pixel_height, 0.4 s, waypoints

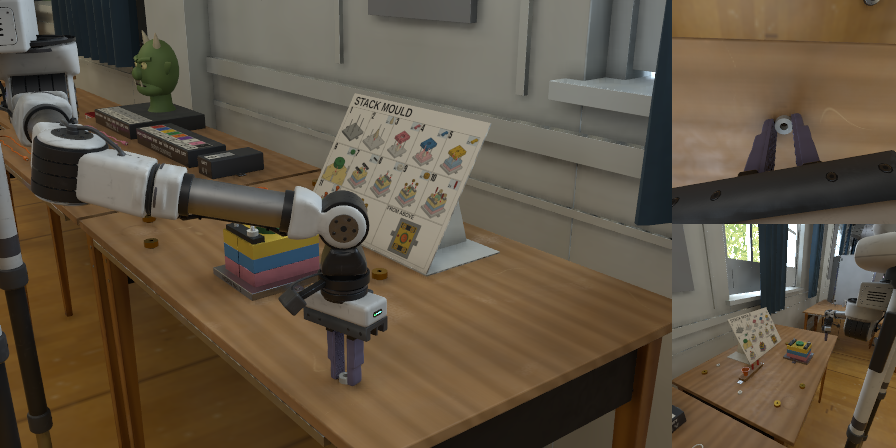R 3 551 939, 0 100 -1, -76 1 65, 19. Base. Camera 564, -1 33 94, 100 2 0

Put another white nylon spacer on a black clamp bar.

R345362027500499500481 B500500500
